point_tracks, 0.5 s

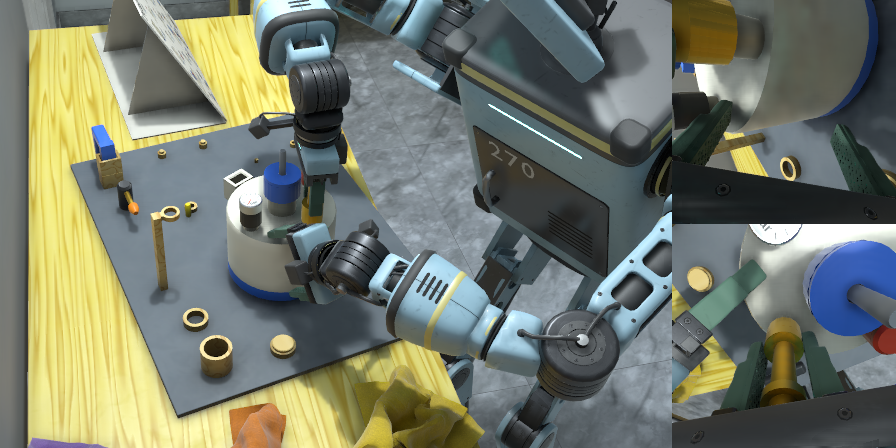R -36 -38 1372, -6 74 67, -20 -66 72, 33. L -77 61 1388, -52 2 86, 33 93 17, 90. Base. Camera 1911, 6 -74 -67
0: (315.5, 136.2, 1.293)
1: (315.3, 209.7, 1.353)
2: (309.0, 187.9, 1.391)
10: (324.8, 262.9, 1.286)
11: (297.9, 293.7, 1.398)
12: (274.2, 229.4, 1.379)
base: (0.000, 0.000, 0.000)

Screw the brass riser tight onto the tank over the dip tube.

0: (315.7, 136.4, 1.292)
1: (296.6, 206.8, 1.356)
2: (327.3, 190.8, 1.389)
10: (324.8, 263.1, 1.285)
11: (297.9, 293.9, 1.397)
12: (274.1, 229.6, 1.378)
